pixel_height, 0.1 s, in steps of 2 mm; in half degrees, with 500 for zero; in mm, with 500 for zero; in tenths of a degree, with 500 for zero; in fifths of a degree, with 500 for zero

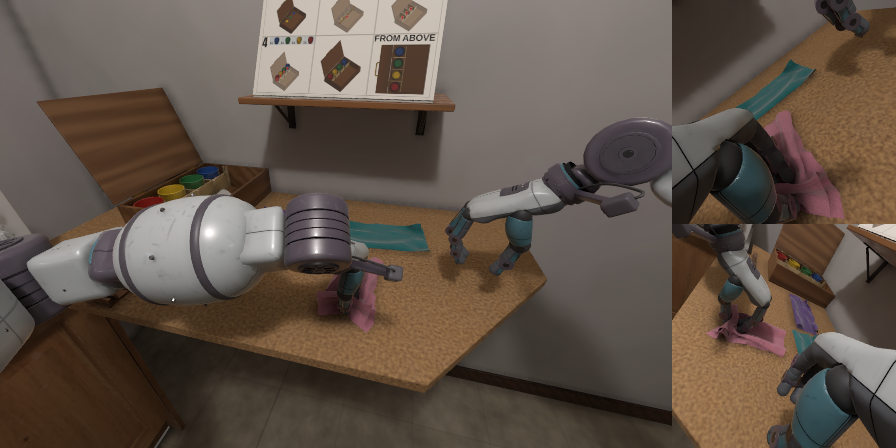R 269 320 394, 0 100 0, -80 0 60, 40, tips 21 28 153, 30 88 155, 6 88 154. L 25 407 383, -2 100 1, -27 0 -96, 15, tips 22 -35 153, 30 -72 155, 6 -69 155. Base. Head 10 32. Camera 1328, 0 52 85, 100 0 0

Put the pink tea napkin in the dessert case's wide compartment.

R478259503t500500500i500500500m500500500 L348295459500500500485t500494500i500505500m500506500 E499500
